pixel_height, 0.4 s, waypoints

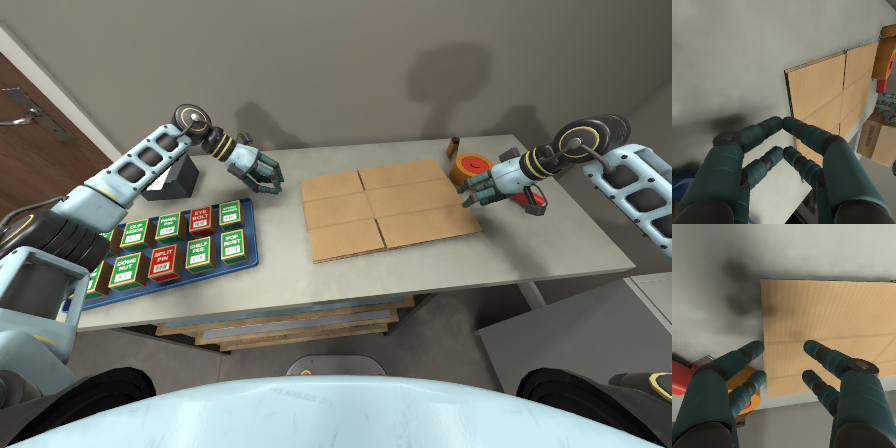R 341 417 374, -25 92 29, -95 -18 -26, 40, tips 19 -28 131, 19 28 131, -19 28 131, -19 -28 131. L -158 435 433, 67 74 -3, 74 -67 -3, 0, tips 19 5 131, 19 -8 130, -19 -7 130, -19 6 130. Base. Head 0 55. Camera 489, 0 82 57, 100 0 0

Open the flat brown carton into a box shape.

R468209031500502500499t500499499i500500500m500500500r500500500 L279185054500501500500t500498499i500503498m500503499r500497499 B500500500
